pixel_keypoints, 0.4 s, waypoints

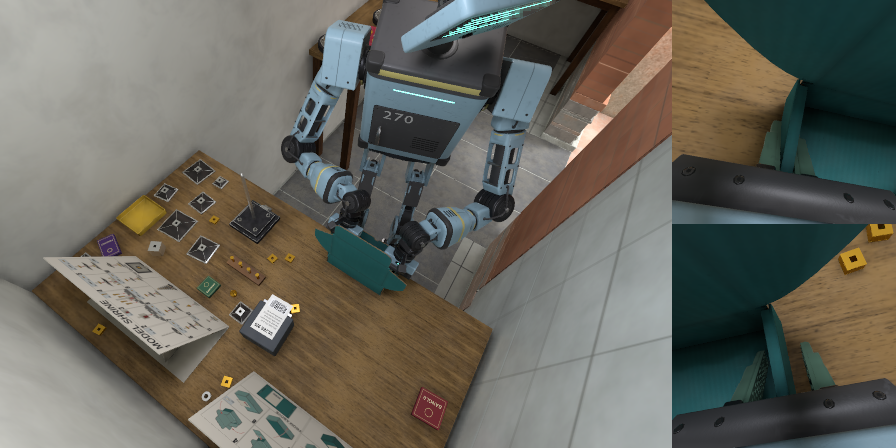R -3 90 1210, -33 78 53, -83 -51 23, 42. L 171 199 1162, -33 78 53, -83 -51 23, 9. Base. Camera 1116, 6 -50 -86

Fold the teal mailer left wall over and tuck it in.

R516477464513530463492509468 L566556493548592493553597495 B500500500
